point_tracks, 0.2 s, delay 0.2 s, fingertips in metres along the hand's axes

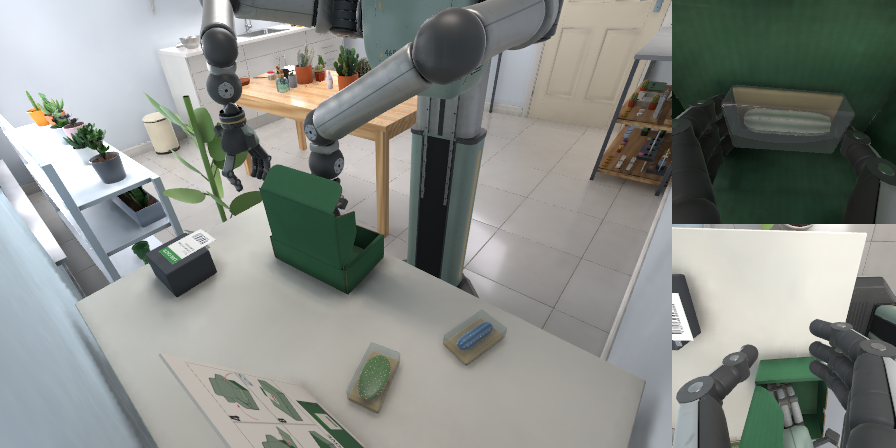R -227 -118 919, 9 81 58, 61 -51 61, 51, tips 0 -36 145, 23 33 147, 0 33 146, -23 33 146. L -39 79 848, -8 91 41, 78 31 -54, 101, tips 0 62 145, 23 -57 147, 0 -57 147, -23 -57 147. Base. Camera 1386, -9 -81 -58
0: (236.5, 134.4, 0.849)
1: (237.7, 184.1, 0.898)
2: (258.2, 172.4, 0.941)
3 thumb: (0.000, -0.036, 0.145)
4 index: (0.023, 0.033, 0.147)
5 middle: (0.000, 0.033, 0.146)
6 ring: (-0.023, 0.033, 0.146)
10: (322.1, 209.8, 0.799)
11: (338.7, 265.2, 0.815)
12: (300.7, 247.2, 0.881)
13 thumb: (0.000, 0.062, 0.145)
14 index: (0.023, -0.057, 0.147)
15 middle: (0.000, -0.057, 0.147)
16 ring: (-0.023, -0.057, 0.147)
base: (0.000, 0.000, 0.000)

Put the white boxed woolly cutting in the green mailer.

0: (236.6, 134.3, 0.849)
1: (237.8, 183.9, 0.898)
2: (258.3, 172.3, 0.941)
3 thumb: (0.000, -0.035, 0.145)
10: (322.3, 211.1, 0.802)
11: (336.4, 265.0, 0.822)
12: (303.1, 249.2, 0.880)
13 thumb: (0.000, 0.053, 0.146)
14 index: (0.023, -0.053, 0.147)
15 middle: (0.000, -0.053, 0.147)
16 ring: (-0.023, -0.053, 0.147)
